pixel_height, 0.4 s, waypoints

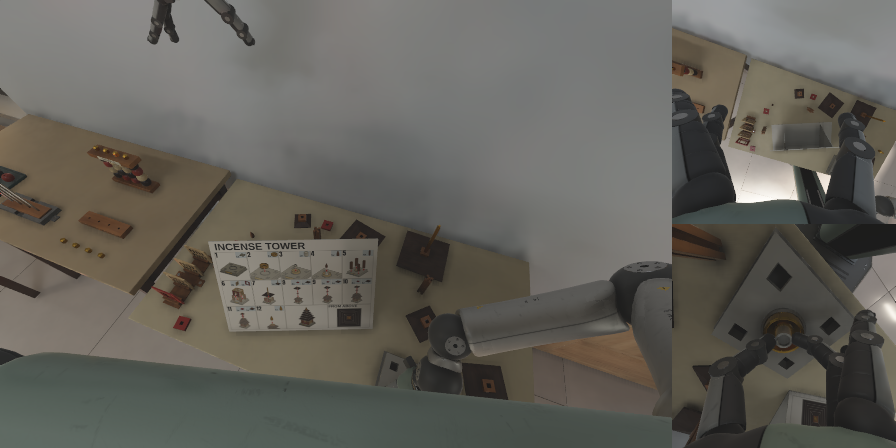R 180 785 49, 0 100 -2, -91 -1 -41, 16, tips 0 -18 144, 23 84 143, 0 16 146, -23 78 146. L -243 228 598, 4 94 34, 100 0 -10, 126, tips 0 76 145, 23 -101 131, 0 -74 147, -23 -101 131. Base. Camera 848, 0 82 57, 100 0 0

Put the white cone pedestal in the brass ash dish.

R409390063500500500502t500499500i500500500m500501500r500500501 L208035619499500500500t500500500i500498498r500498498 B500500500
